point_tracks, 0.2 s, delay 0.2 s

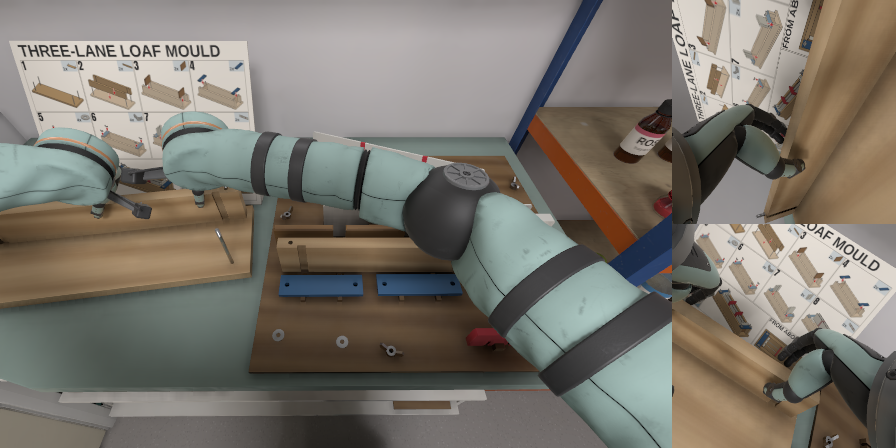R -238 -58 538, -30 59 75, -14 -80 58, 36, tips 13 15 104, 17 64 105, 3 64 105. L -406 -39 527, -55 57 62, 14 79 -60, 36, tips 13 -15 104, 18 -63 105, 3 -63 105. Base. Head 0 40. Camera 466, 0 -64 -76
0: (199.0, 136.2, 0.448)
1: (199.2, 202.7, 0.521)
2: (203.1, 179.3, 0.554)
3: (0.013, 0.015, 0.104)
4: (0.017, 0.064, 0.105)
5: (0.003, 0.064, 0.105)
10: (107.8, 151.8, 0.453)
11: (96.8, 213.1, 0.510)
12: (106.9, 189.3, 0.543)
13: (0.013, -0.015, 0.104)
14: (0.018, -0.063, 0.105)
15: (0.003, -0.063, 0.105)
base: (0.000, 0.000, 0.000)
head: (0.000, 0.699)

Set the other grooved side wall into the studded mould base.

0: (226.5, 93.8, 0.401)
1: (224.8, 173.9, 0.475)
2: (228.6, 150.4, 0.508)
4: (0.017, 0.065, 0.105)
10: (120.7, 142.3, 0.405)
11: (112.4, 197.4, 0.481)
12: (127.4, 180.5, 0.504)
13: (0.013, -0.029, 0.102)
14: (0.018, -0.053, 0.103)
15: (0.004, -0.057, 0.104)
head: (-0.001, 0.699)
